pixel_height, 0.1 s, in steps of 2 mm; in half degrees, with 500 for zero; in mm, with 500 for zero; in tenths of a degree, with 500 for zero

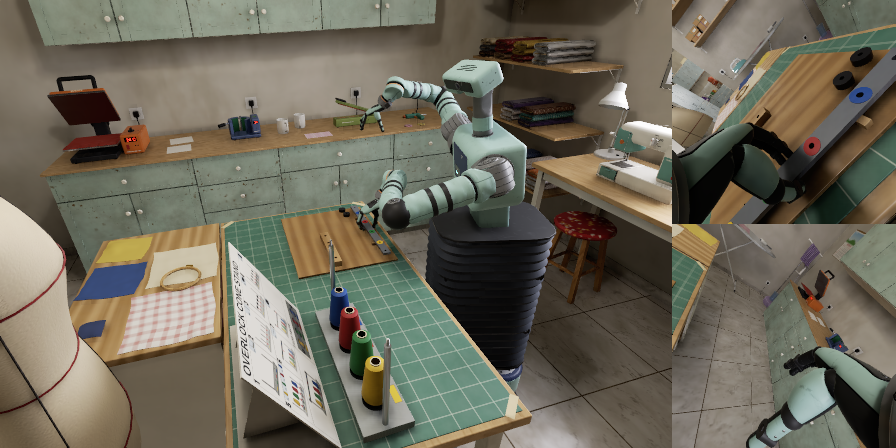R 141 466 1712, 0 100 0, -89 0 45, 81, tips 13 -10 103, 18 89 104, 3 90 105. L 92 720 1283, 0 100 -1, 97 0 26, 30, tips 13 -18 104, 20 -60 105, 5 -60 105. Base. Camera 1607, -2 48 88, 100 4 0

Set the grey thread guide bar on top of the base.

L367225444500500500492t500497500i500506500m500505500 B500500500
